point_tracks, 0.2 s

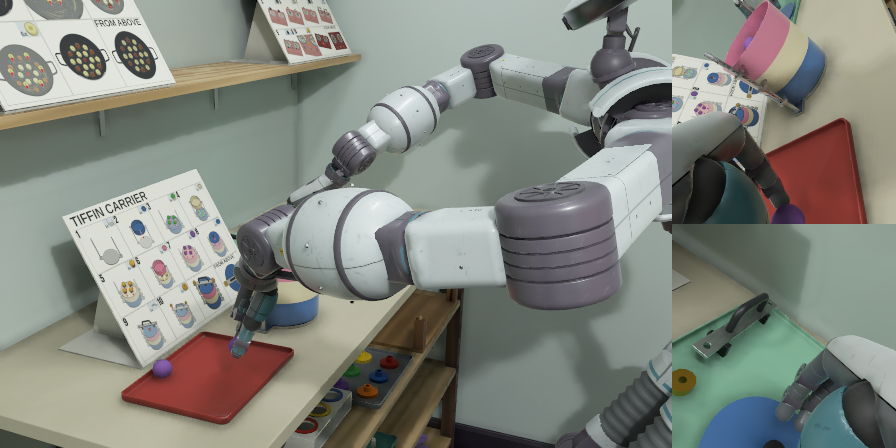R -73 32 1860, -1 96 29, -92 -12 38, 51, tips 21 22 153, 30 93 155, 6 93 155. L -161 195 1234, -35 90 24, 11 29 -95, 13, tips 22 -34 153, 23 -82 155, 9 -54 80. Base. Camera 635, 1 -96 -29
0: (306.2, 189.5, 1.825)
1: (318.9, 237.4, 1.846)
2: (293.8, 233.8, 1.873)
3: (0.021, 0.022, 0.153)
4: (0.030, 0.093, 0.155)
5: (0.006, 0.093, 0.155)
10: (262.5, 275.6, 1.205)
11: (238.7, 343.5, 1.218)
12: (239.0, 334.6, 1.250)
13: (0.022, -0.034, 0.153)
14: (0.023, -0.082, 0.155)
15: (0.009, -0.054, 0.080)
base: (0.000, 0.000, 0.000)

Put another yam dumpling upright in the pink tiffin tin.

0: (306.2, 189.6, 1.826)
1: (318.8, 237.5, 1.847)
2: (293.8, 233.9, 1.874)
3: (0.021, 0.023, 0.153)
10: (264.8, 242.3, 1.224)
11: (241.8, 308.6, 1.241)
12: (241.4, 304.0, 1.260)
13: (0.022, -0.042, 0.152)
14: (0.024, -0.073, 0.153)
15: (0.009, -0.055, 0.079)
